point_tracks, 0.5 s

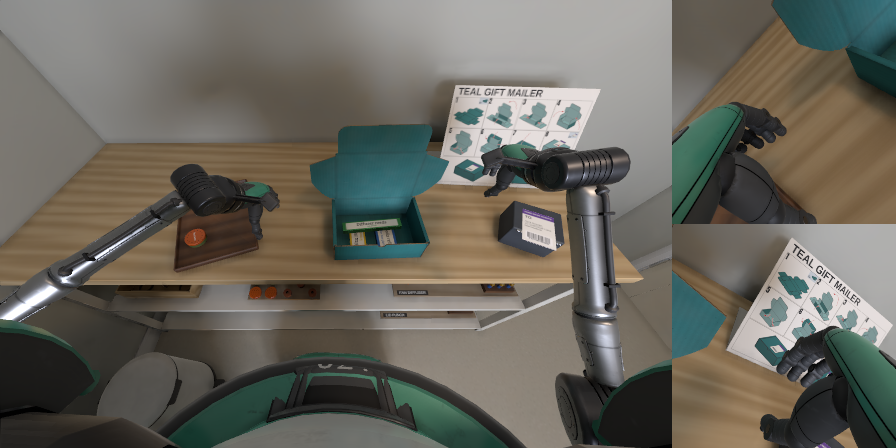R 359 -99 524, 6 37 93, 25 -90 35, 45, tips 15 17 124, 21 77 126, 5 77 125, -13 77 121, -28 79 109. L -172 -14 560, 1 60 80, -20 78 -59, 86, tips 15 4 124, 21 -97 126, 4 -98 125, -12 -98 122, -27 -95 107. Base. Head 2 50. Camera 560, 0 -60 -80
0: (525.7, 144.8, 0.413)
1: (488.1, 192.3, 0.513)
2: (488.6, 169.1, 0.535)
3: (0.015, 0.017, 0.124)
4: (0.021, 0.077, 0.126)
5: (0.005, 0.077, 0.125)
6: (-0.013, 0.077, 0.121)
7: (-0.028, 0.079, 0.109)
10: (251.0, 181.4, 0.464)
11: (257.4, 234.7, 0.529)
12: (273.6, 201.9, 0.591)
13: (0.015, 0.004, 0.124)
14: (0.021, -0.097, 0.126)
15: (0.004, -0.098, 0.125)
16: (-0.012, -0.098, 0.122)
17: (-0.027, -0.095, 0.107)
base: (0.000, 0.000, 0.000)
head: (0.043, 0.873)

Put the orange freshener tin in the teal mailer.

0: (525.9, 144.8, 0.413)
1: (488.3, 192.3, 0.513)
2: (488.8, 169.2, 0.535)
4: (0.021, 0.077, 0.125)
10: (185.8, 186.1, 0.482)
11: (198.5, 236.8, 0.547)
12: (222.6, 205.4, 0.608)
14: (0.021, -0.096, 0.125)
17: (-0.028, -0.098, 0.106)
